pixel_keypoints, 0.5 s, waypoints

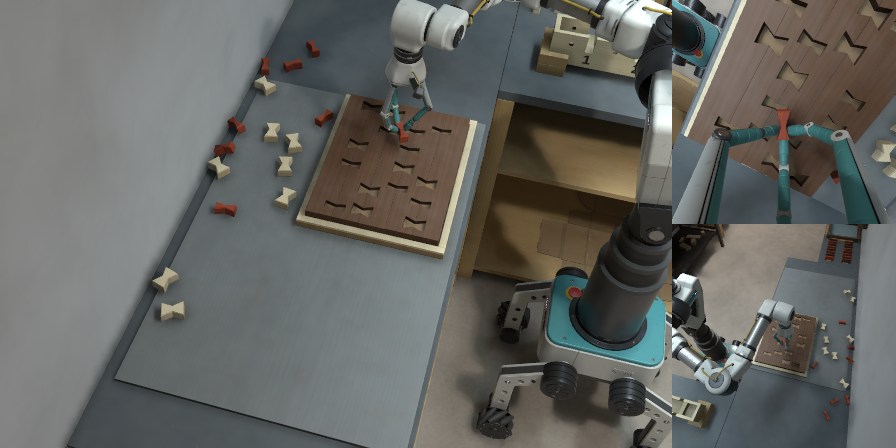R 142 -222 1945, -3 63 78, -97 -22 14, 11, tips 0 -13 199, 10 6 199, -9 6 198. Base. Camera 2259, 2 -63 -78

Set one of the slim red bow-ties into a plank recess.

R581363450578421455571426450t500510496i488492495m512493495 B500500500
